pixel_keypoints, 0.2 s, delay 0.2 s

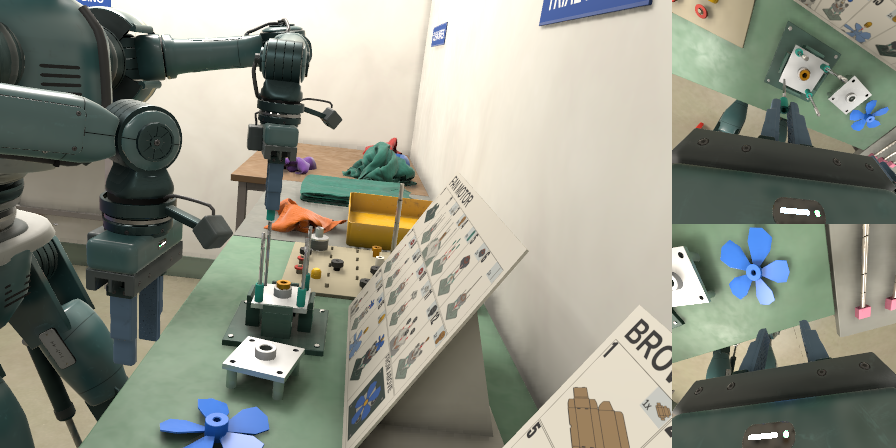R -202 118 605, -10 96 27, -14 26 -96, 43. L -99 -37 920, -11 96 26, 19 28 -94, 12. Base. Camera 421, 11 -96 -27

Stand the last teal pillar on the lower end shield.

R303503500 L441384511435499517433494505 B500500500
